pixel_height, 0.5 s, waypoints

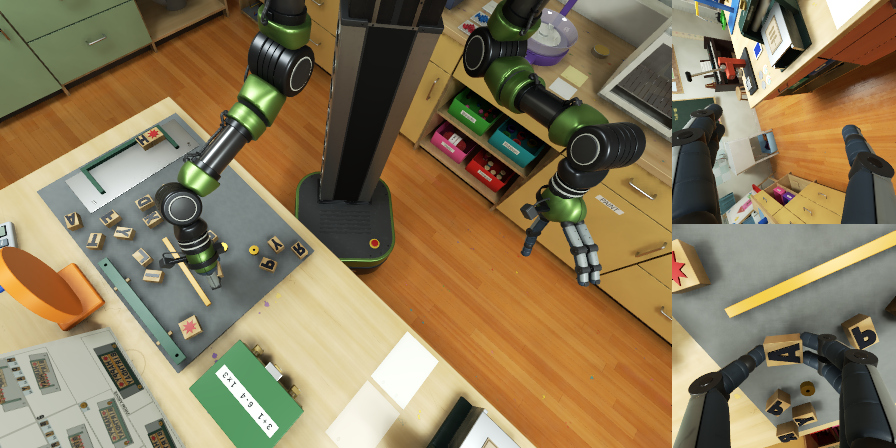R -219 809 226, 0 100 0, -38 0 92, 35, tips 0 -26 145, 12 25 147, -12 26 146. L 495 568 193, 15 62 -77, -11 78 61, 126, tips 0 75 145, 12 -74 147, -12 -74 147. Base. Camera 869, 10 91 41, 99 -10 0

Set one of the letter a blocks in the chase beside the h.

R194239072501420500485t500511497i500490497m500491498 L553261301500500500500i500500500m500500500 B500500500
